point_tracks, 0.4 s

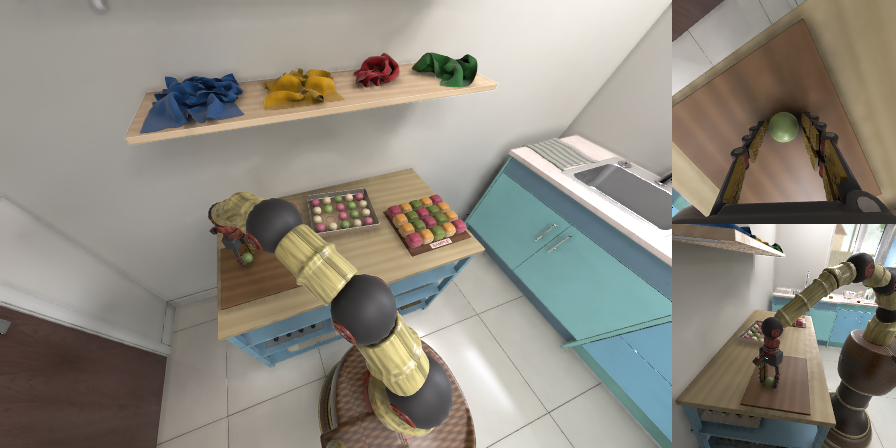R -388 143 975, 0 64 77, 16 -76 63, 56. Base. Camera 1742, 1 -64 -77
0: (236.6, 239.8, 0.883)
1: (242.1, 263.4, 0.951)
2: (249.4, 248.5, 0.999)
base: (0.000, 0.000, 0.000)

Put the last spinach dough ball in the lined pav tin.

0: (236.4, 239.9, 0.883)
1: (242.6, 262.4, 0.955)
2: (248.8, 249.6, 0.996)
